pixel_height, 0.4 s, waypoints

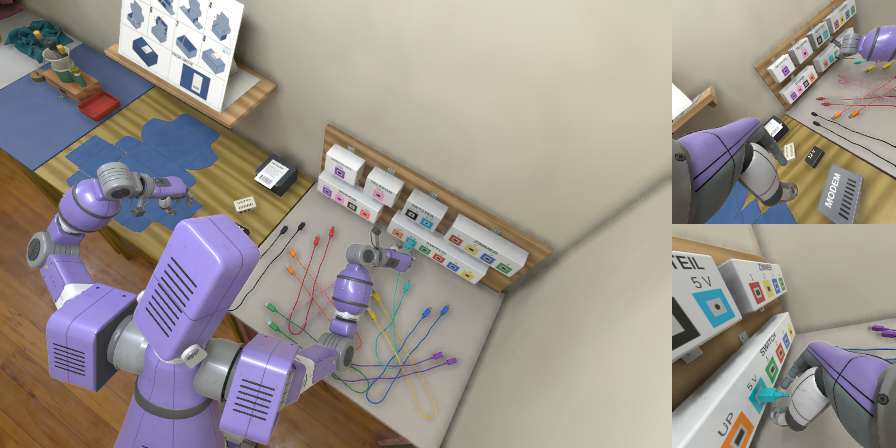R 359 1164 594, 43 62 66, 84 0 -54, 16, tips 15 25 124, 15 69 125, 6 43 74, -10 40 66. L -350 988 607, 1 100 0, -77 0 -64, 15, tips 15 -25 124, 15 -68 125, 6 -43 75, -10 -40 67. Base. Camera 1251, 9 86 50, 99 -10 0

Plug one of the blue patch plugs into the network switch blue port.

R407272115496505503499t500500500i500499500m500500500r500500500 L180207263500500500501t500501500i501500500m500500500r500500500 B500500500
